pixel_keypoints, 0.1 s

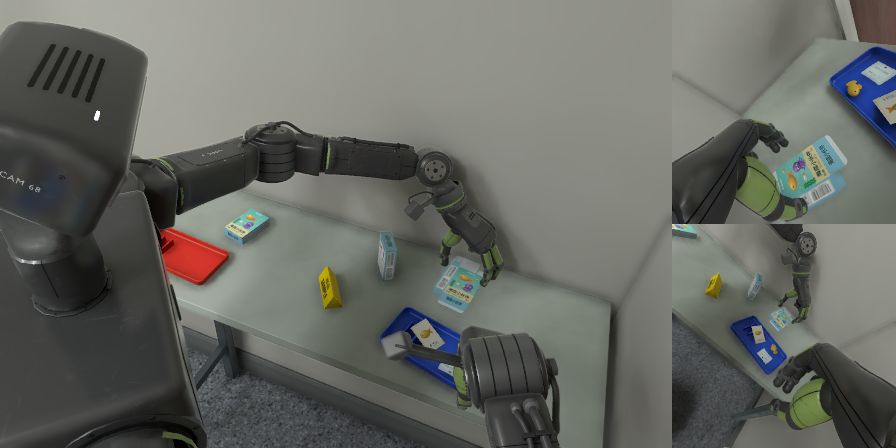R 168 217 677, -1 76 64, 30 -61 73, 14, tips 15 33 125, 24 61 126, 6 61 125, -10 40 66, -21 39 60. L 255 89 1026, 1 76 65, -83 -36 43, 70, tips 15 -4 125, 24 -89 125, 6 -89 125, -10 -40 66, -22 -39 59. Base. Camera 773, 1 -76 -65

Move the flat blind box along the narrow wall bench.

R644660500625765497629728502t500500500i500500500m500500500r500500499l500500499 L633508511603561510645590510t500500500i500500500m500500500r500500500l500499500 B500500500
